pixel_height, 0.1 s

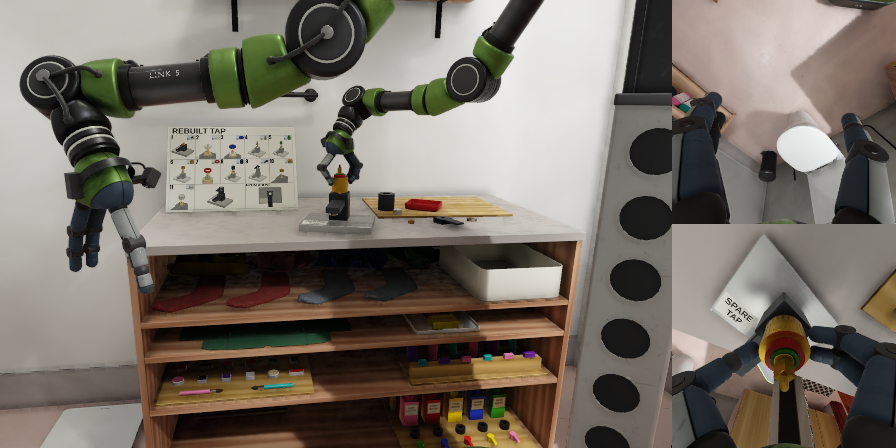R 13 221 1346, 1 100 1, 75 -1 66, 47, tips 0 -33 130, 12 32 131, -12 32 131. L -293 215 595, 0 100 0, 81 0 -58, 126, tips 0 75 145, 12 -74 147, -12 -74 147. Base. Camera 344, 0 24 97, 100 -1 0

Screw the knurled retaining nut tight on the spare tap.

R339183124499438500495t500504500i500496500m500496500 L111269129 B500500500
